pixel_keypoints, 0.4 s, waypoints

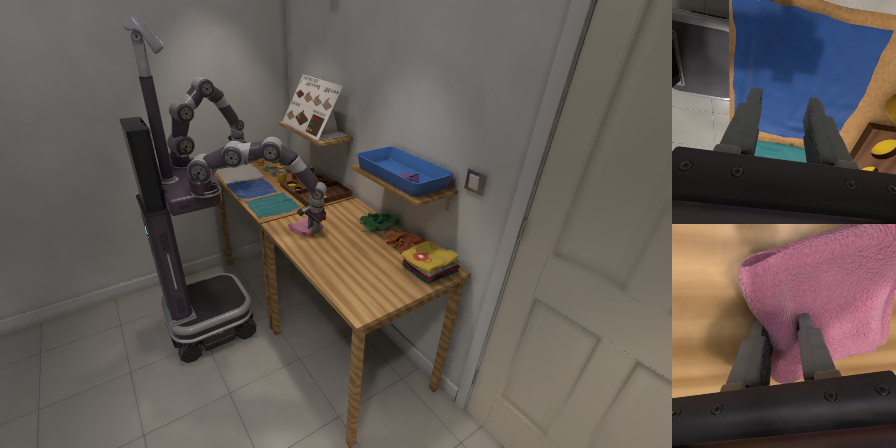R -110 21 1810, -15 76 64, -72 -52 45, 29. L -552 -355 2175, -1 88 47, 84 -25 48, 41. Base. Camera 951, 2 -86 -50

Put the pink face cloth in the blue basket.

R478476502478508504473502500 L403378500410407500400409500 B500500500
